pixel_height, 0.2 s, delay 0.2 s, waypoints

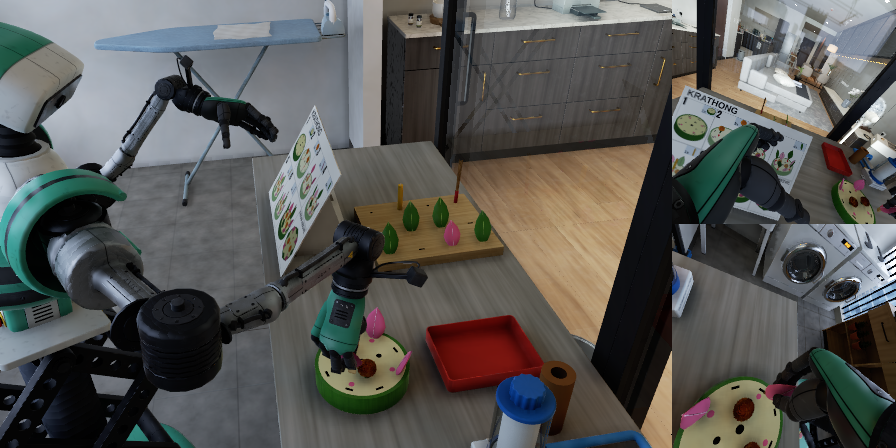R 4 739 725, 3 95 31, -36 30 -88, 3, tips 15 37 125, 24 54 126, 7 55 125, -10 43 57, -22 41 52. L -205 543 1210, 47 51 -71, -83 -2 -56, 96, tips 15 12 123, 21 -106 124, 4 -106 125, -13 -107 122, -28 -104 102. Base. Camera 867, -1 54 84, 100 3 0

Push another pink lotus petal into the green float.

R345369101501500499497t501509498i499496499m500496498r500500500l500500500 L249136325 B500500499
